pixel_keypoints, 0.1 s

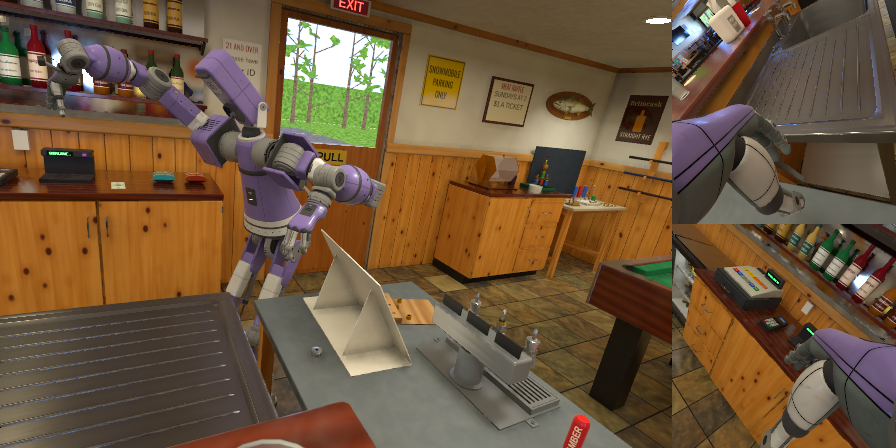R -948 -388 1268, -25 91 33, -73 -40 55, 96, tips 15 -12 123, 21 106 124, 4 106 125, -12 107 122. L -103 77 994, -12 95 30, 46 -22 86, 48, tips 15 -15 125, 24 -78 126, 6 -78 126, -10 -40 66. Base. Camera 670, 12 -95 -30

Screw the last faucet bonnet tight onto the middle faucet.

R222275500227336500217324500 L472495504469550510463567496t500500500i500500500m500500500r500500500 B500500500
